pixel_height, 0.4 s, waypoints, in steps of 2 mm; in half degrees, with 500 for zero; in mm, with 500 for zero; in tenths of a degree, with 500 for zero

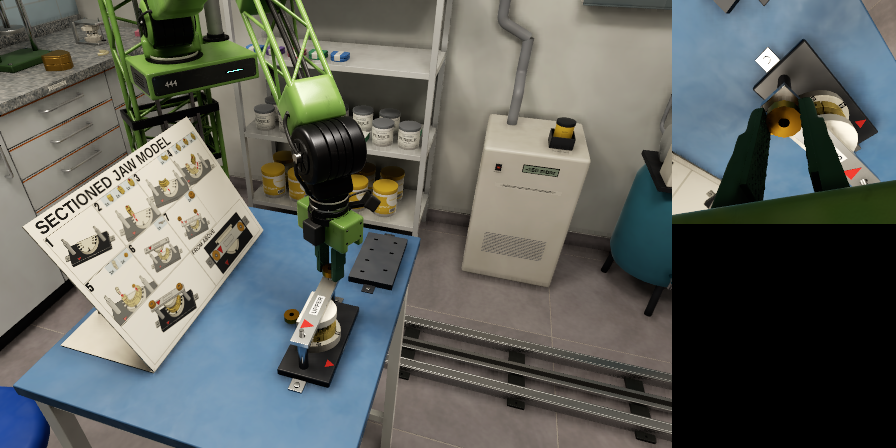R -13 558 645, 0 100 0, 69 0 -72, 27. Base. Camera 1513, 0 57 82, 100 1 0

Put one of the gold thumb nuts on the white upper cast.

R330273478500424500474 B500500500
